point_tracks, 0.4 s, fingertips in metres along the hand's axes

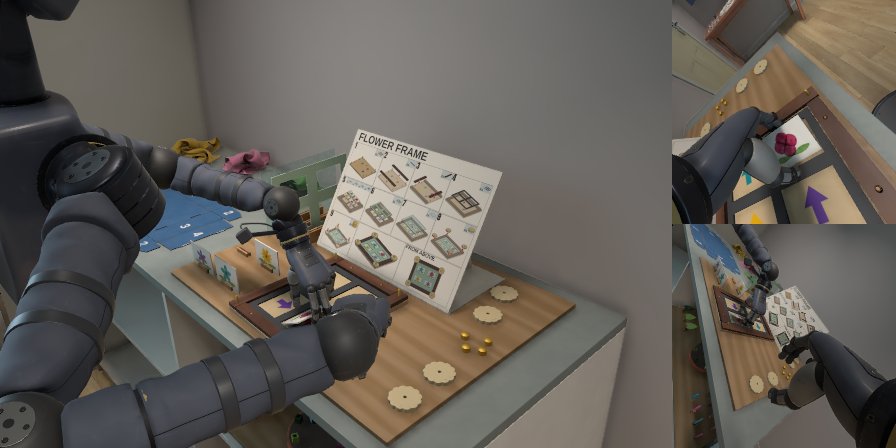R 33 178 859, 21 65 73, -2 -75 66, 48, tips 15 15 125, 23 78 126, 6 78 125, -10 40 66, -21 39 60. L -59 176 1236, -2 86 51, -63 -41 66, 56, tips 15 -12 125, 23 -82 126, 6 -83 126, -10 -40 66, -21 -39 59. Base. Camera 748, -5 -90 -44
0: (340.8, 302.3, 0.771)
1: (359.2, 371.2, 0.837)
2: (357.2, 328.2, 0.882)
3 thumb: (0.015, 0.015, 0.125)
4 index: (0.023, 0.078, 0.126)
5 middle: (0.006, 0.078, 0.125)
6 ring: (-0.010, 0.040, 0.066)
7 little: (-0.021, 0.039, 0.060)
10: (306.0, 260.9, 1.175)
11: (295.1, 300.6, 1.261)
12: (317.6, 319.5, 1.211)
13 thumb: (0.015, -0.012, 0.125)
14 index: (0.023, -0.082, 0.126)
15 middle: (0.006, -0.083, 0.126)
16 ring: (-0.010, -0.040, 0.066)
17 little: (-0.021, -0.039, 0.059)
base: (0.000, 0.000, 0.000)

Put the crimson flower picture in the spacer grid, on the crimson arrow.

0: (340.7, 302.3, 0.771)
1: (359.1, 371.2, 0.837)
2: (357.2, 328.1, 0.882)
3 thumb: (0.015, 0.014, 0.125)
10: (309.7, 263.5, 1.167)
11: (298.1, 302.9, 1.254)
12: (321.5, 322.7, 1.202)
13 thumb: (0.015, -0.010, 0.125)
14 index: (0.024, -0.084, 0.125)
15 middle: (0.006, -0.084, 0.126)
